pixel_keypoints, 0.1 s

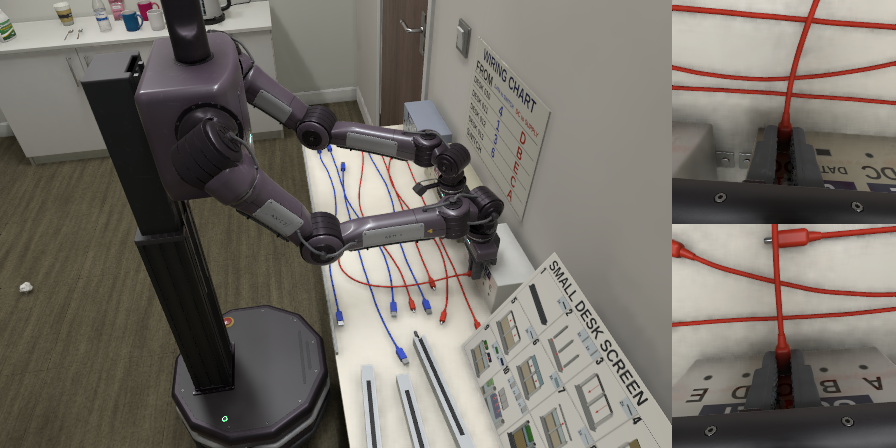R 337 116 1225, 9 75 66, -14 -64 75, 11. L 309 -1 1356, 13 74 66, -13 -65 75, 12. Base. Camera 1699, -4 -76 -65

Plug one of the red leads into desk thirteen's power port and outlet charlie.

R643514500642572504638564496 L616445501615493497618501503
